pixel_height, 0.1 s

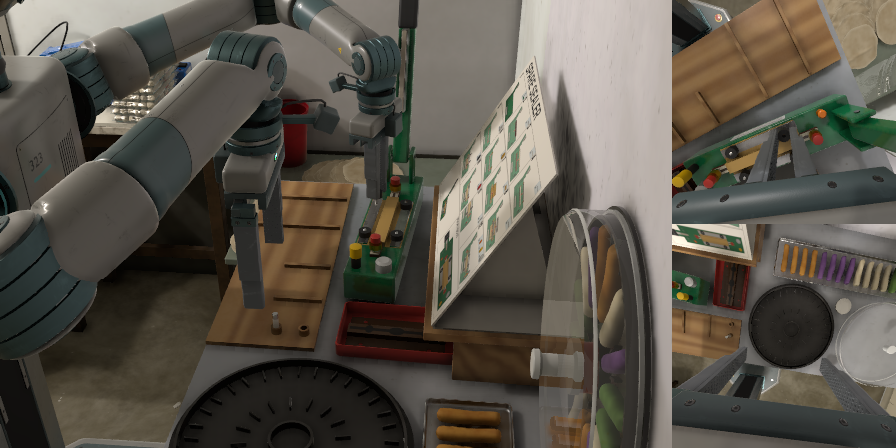R -106 578 831, 0 100 0, -10 0 -99, 128. L 54 768 1346, 0 100 0, 47 0 88, 20. Base. Camera 870, -2 53 85, 100 3 0

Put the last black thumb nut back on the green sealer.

R263263292 L375190097500500500492
